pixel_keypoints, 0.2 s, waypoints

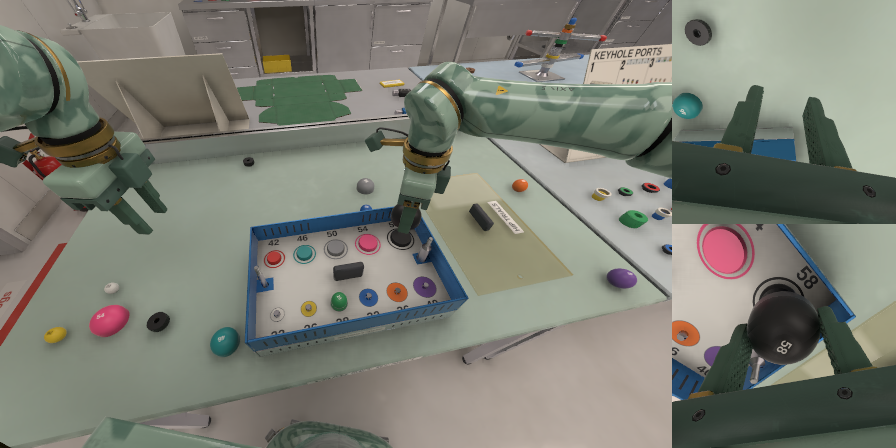R 138 -19 469, 1 65 76, 32 -72 61, 57. L -307 -12 396, 0 64 77, 7 -77 64, 36. Base. Camera 456, 0 -65 -76

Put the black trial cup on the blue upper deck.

R586408500567504507572468494 L258394500 B500500500
